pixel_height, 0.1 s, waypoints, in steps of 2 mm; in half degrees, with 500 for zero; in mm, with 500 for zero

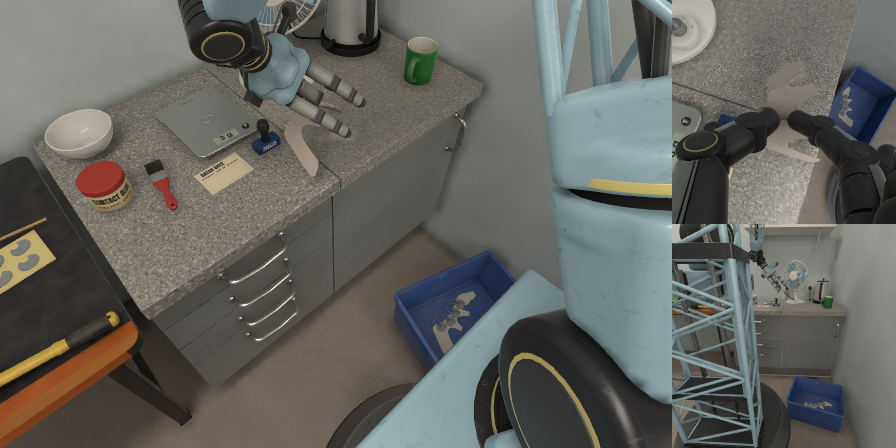R -67 483 662, 32 80 51, 84 1 -54, 6, tips 0 -16 176, 30 110 168, 0 13 178, -30 110 168. Camera 1406, 0 80 60, 100 0 0

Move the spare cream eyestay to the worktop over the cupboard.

R324080461495505505494t500503499i500497502m500495499r500498501
